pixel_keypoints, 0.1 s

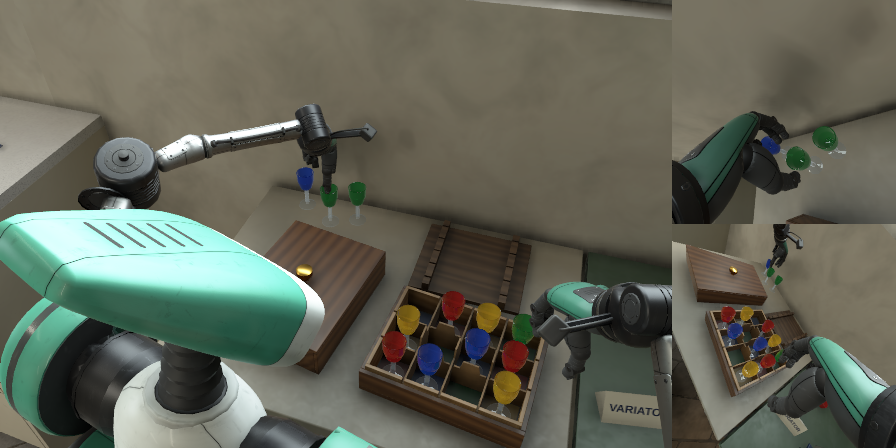R 291 164 759, 4 75 66, -19 -65 74, 53, tips 15 13 124, 24 80 125, 7 81 125, -10 41 66, -21 39 59. L -17 -101 1248, 4 75 66, -3 67 -75, 53, tips 15 -13 124, 23 -81 125, 6 -81 125, -10 -40 66, -22 -39 59. Base. Camera 880, -4 -75 -66

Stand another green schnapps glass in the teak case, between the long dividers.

R739592499730715502706653497t500500500i500500500m500500500l500500500 L489360501491444503492417499t500500500i501500500r500500500l500500499 B500500500
